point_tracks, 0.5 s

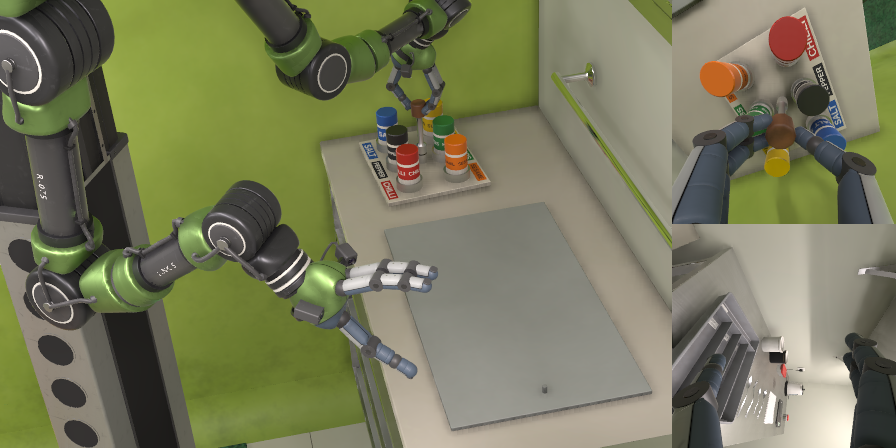R 90 117 1298, 93 30 -24, 9 -77 -63, 126, tips 0 -75 146, 12 74 147, -12 74 147. L 164 -243 2258, 10 82 57, -94 -11 33, 21, tips 0 17 142, 12 -21 146, -12 -20 145. Base. Camera 1246, -10 -82 -57
0: (317.4, 291.4, 1.326)
1: (404.3, 366.5, 1.344)
2: (420.6, 277.0, 1.252)
3: (0.000, -0.075, 0.146)
4: (0.012, 0.074, 0.147)
5: (-0.012, 0.074, 0.147)
10: (412.2, 49.9, 2.190)
11: (406.1, 102.7, 2.265)
12: (425.5, 104.2, 2.252)
13: (0.000, 0.017, 0.142)
14: (0.012, -0.021, 0.146)
15: (-0.012, -0.020, 0.145)
base: (0.000, 0.000, 0.000)

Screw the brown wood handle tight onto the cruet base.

0: (317.3, 291.5, 1.326)
1: (404.3, 366.5, 1.344)
2: (420.5, 277.0, 1.252)
10: (412.7, 49.5, 2.191)
11: (414.7, 100.2, 2.269)
12: (418.0, 105.8, 2.249)
13: (0.000, -0.017, 0.122)
14: (0.012, 0.012, 0.131)
15: (-0.012, 0.011, 0.131)
